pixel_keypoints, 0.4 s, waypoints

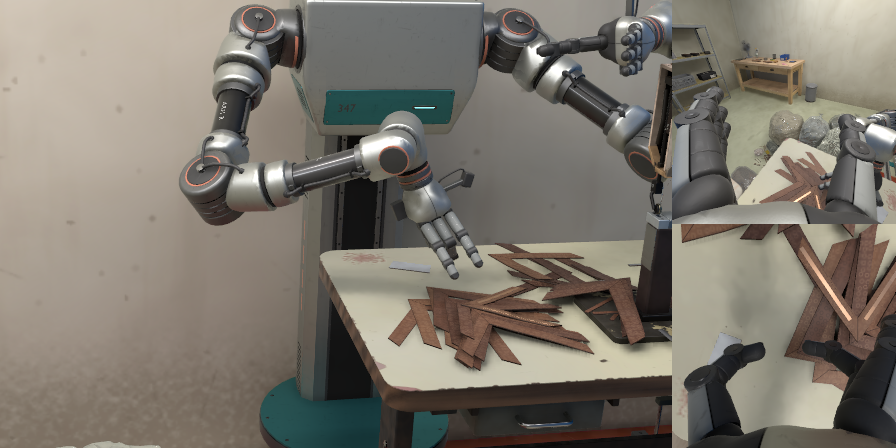R 191 56 1965, 35 86 36, 29 26 -92, 39, tips 0 -29 129, 23 101 130, 0 27 130, -23 102 129. L 386 -264 1723, -72 27 -64, -69 -16 70, 126, tips 0 76 145, 23 -74 147, 0 -74 147, -23 -74 147. Camera 772, 5 -94 -34

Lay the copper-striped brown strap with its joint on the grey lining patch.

R617491450623569458647580466t500500500i500501499m500500500r500501500 L790224500
